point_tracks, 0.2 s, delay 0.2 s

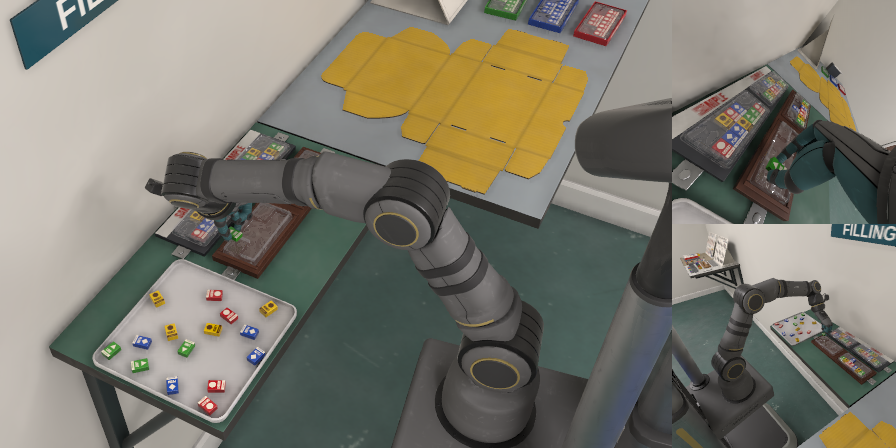R -164 10 1343, -8 70 71, 57 -55 61, 4, tips 12 27 105, 13 51 105, 5 37 57. Base. Camera 1829, 1 -69 -72
0: (231.3, 172.9, 1.259)
1: (226.8, 233.4, 1.336)
2: (236.7, 225.0, 1.351)
3: (0.012, 0.027, 0.105)
4: (0.013, 0.051, 0.105)
5: (0.005, 0.037, 0.057)
base: (0.000, 0.000, 0.000)

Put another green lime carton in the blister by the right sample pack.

0: (281.8, 127.1, 1.335)
1: (270.3, 186.9, 1.410)
2: (276.7, 180.9, 1.423)
3: (0.013, 0.034, 0.103)
4: (0.014, 0.044, 0.103)
5: (0.005, 0.037, 0.056)
